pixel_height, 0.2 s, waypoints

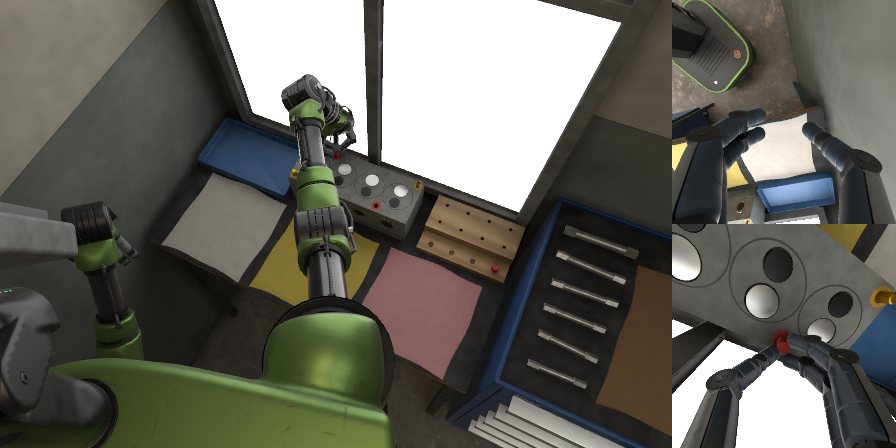R -82 1117 762, -7 100 2, -99 -7 -12, 3, tips 0 -12 146, 12 12 147, -12 4 145. L -561 1034 462, 0 100 0, -69 0 72, 40, tips 0 29 146, 12 -28 147, -12 -28 147. Base. Camera 1247, -6 90 44, 100 7 0

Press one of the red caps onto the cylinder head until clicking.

R335148128500500500497t500505498i500491496m500500500 L120246214500500500499t500500500i500500500m500500500 B500500500
